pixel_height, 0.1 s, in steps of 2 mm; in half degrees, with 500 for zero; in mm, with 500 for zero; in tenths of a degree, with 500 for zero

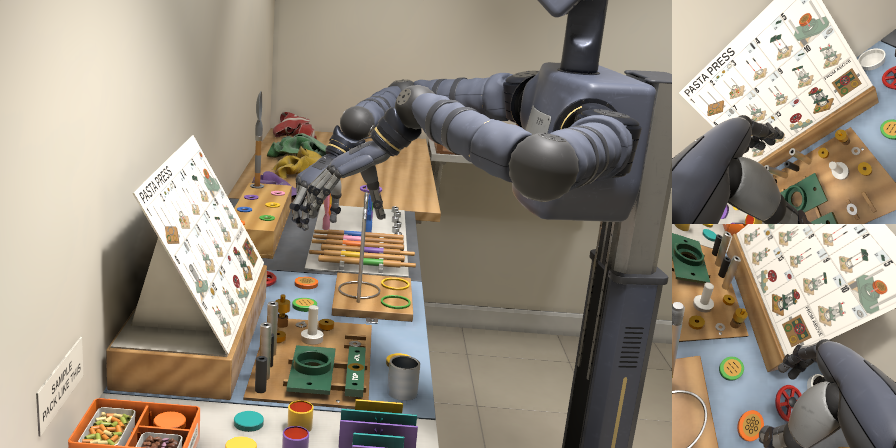R -5 558 1728, 0 100 0, -77 0 -64, 66, tips 15 7 124, 24 87 126, 6 87 125, -10 40 66, -22 39 59. L 47 450 1452, 0 100 0, 100 0 -3, 96, tips 15 12 123, 21 -106 124, 4 -106 125, -13 -107 122, -28 -104 102. Base. Camera 1521, 2 31 95, 100 -6 0

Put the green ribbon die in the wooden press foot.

R313236467499482501501t500500500i500500500m500500500r500500500l500500500 L349235515500502500500 B500500500
